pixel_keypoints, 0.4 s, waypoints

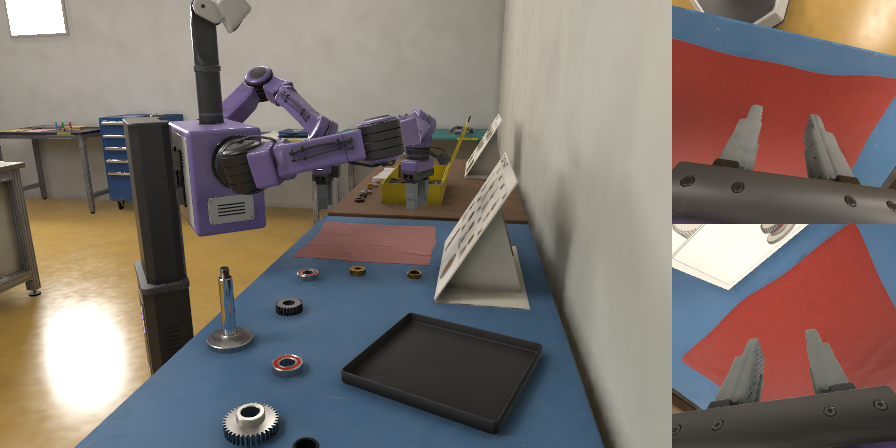R 223 -57 1450, 2 96 27, -63 22 -74, 44. L -31 -63 1561, 3 96 27, 24 -27 93, 44. Base. Camera 466, -2 -96 -27

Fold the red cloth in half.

R586409532586468534584476527 L487407500 B500500500
